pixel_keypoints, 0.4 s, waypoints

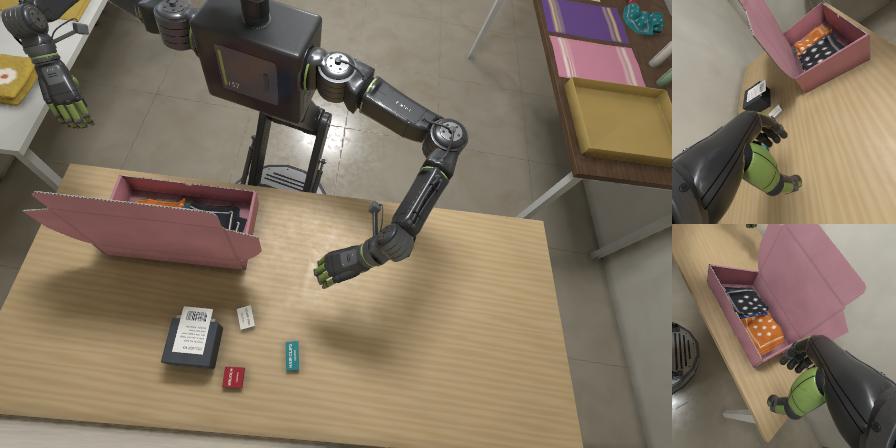R -670 -297 987, -10 42 90, 43 84 -34, 50, tips 15 14 124, 21 79 125, 4 79 125, -12 80 122, -28 82 109. L 3 119 961, -9 42 90, 98 -10 15, 60, tips 15 -9 125, 21 -84 125, 4 -84 125, -13 -84 122, -28 -87 109. Base. Camera 1082, 10 -42 -90

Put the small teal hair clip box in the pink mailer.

R225282499248321498253347501t500500500i500500500m500500500r500500500l500499501 L505544500517565501484570500t500499500i500500500m500500500r500500500 B543567439
